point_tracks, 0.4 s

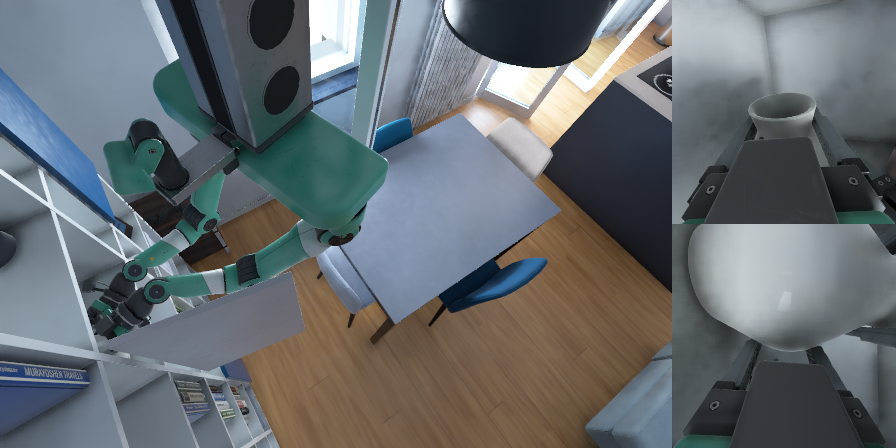R -673 335 873, -41 83 -39, 1 -42 -91, 59. L -616 327 780, -68 65 -32, -73 -62 28, 71. Base. Camera 2310, 4 -45 -89
0: (105.0, 310.0, 0.920)
1: (83.7, 354.2, 0.909)
2: (62.7, 352.0, 0.837)
10: (113.9, 325.7, 0.819)
11: (57.5, 350.6, 0.793)
12: (77.4, 379.7, 0.768)
base: (0.000, 0.000, 0.000)

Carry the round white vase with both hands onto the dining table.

0: (111.9, 299.5, 0.920)
1: (91.3, 343.7, 0.910)
2: (70.9, 340.8, 0.838)
10: (120.3, 312.2, 0.820)
11: (65.1, 337.8, 0.793)
12: (83.0, 363.6, 0.770)
